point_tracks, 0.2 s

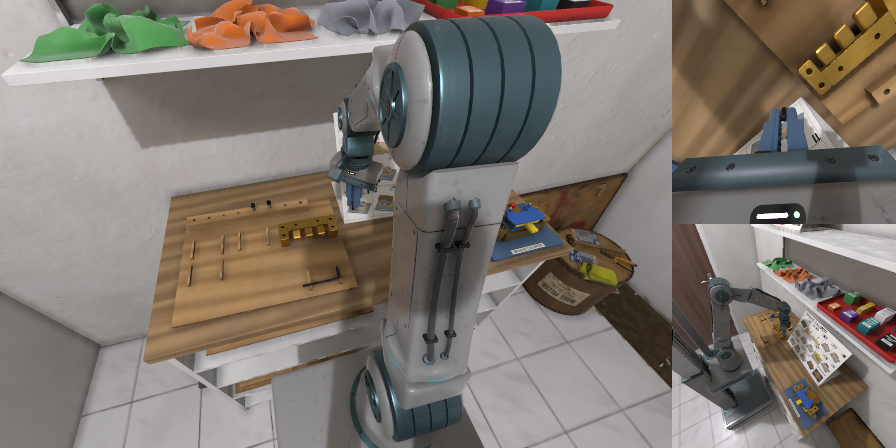R 44 -56 700, 0 66 75, -89 -34 29, 6. Base. Head -15 49. Camera 611, 0 -66 -75
0: (355.4, 161.1, 0.610)
1: (357.5, 202.3, 0.697)
2: (347.9, 199.0, 0.704)
base: (0.000, 0.000, 0.000)
head: (-0.266, 0.848)

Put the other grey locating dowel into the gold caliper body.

0: (381.7, 160.3, 0.608)
1: (379.2, 201.5, 0.694)
2: (371.9, 198.5, 0.701)
head: (-0.263, 0.848)
